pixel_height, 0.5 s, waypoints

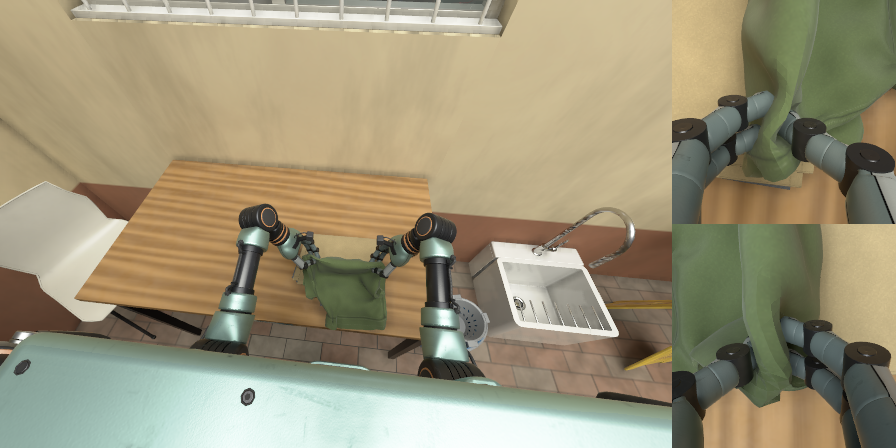R 122 687 317, -48 88 4, 9 1 100, 4, tips 0 -18 145, 12 3 147, -12 3 145. L -73 687 331, 50 87 -5, -9 0 -100, 1, tips 0 2 144, 12 -13 148, -12 -19 145. Base. Camera 820, 0 83 56, 100 0 0

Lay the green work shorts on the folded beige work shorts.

R372249082498500485496t500522490i500481490m500485492 L315246082500500514499t500480488i500524490m500510497 B500500500
